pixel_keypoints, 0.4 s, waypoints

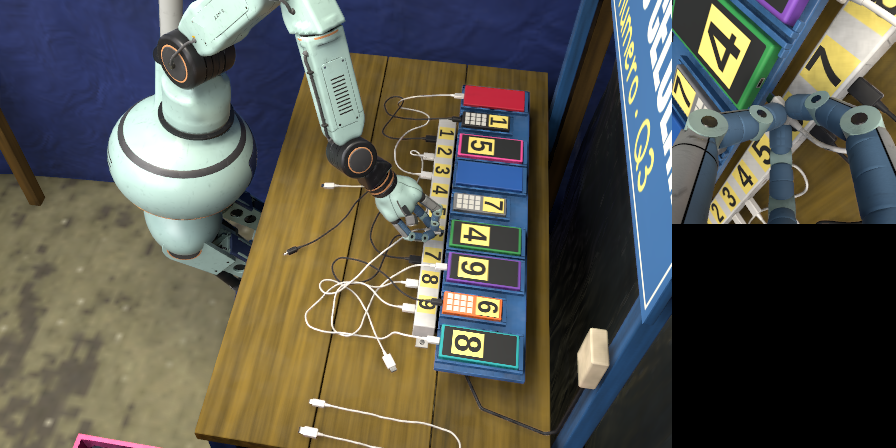R 190 7 1456, 65 53 55, -75 30 59, 5, tips 0 -6 143, 12 3 145, -12 4 145. Base. Camera 1232, -1 -62 -78

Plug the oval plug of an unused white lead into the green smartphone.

R562458499602505500594508498t500501499i489499496m510497495 B500500500
